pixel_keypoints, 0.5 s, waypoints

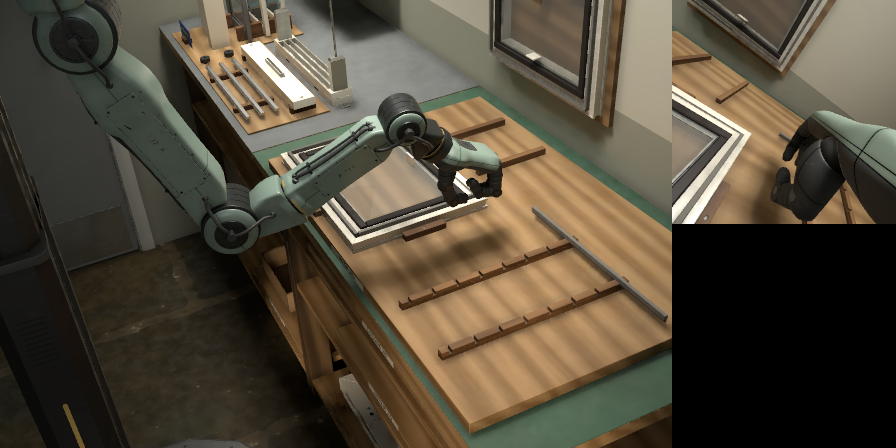R 256 -42 1540, 16 79 59, 93 -32 17, 4, tips 22 40 128, 24 73 131, 8 53 90, -13 48 79. Base. Camera 979, -10 -81 -57

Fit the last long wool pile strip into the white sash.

R729426454724512455732507454t500500500i500500500m500500499r500500500 B500500500
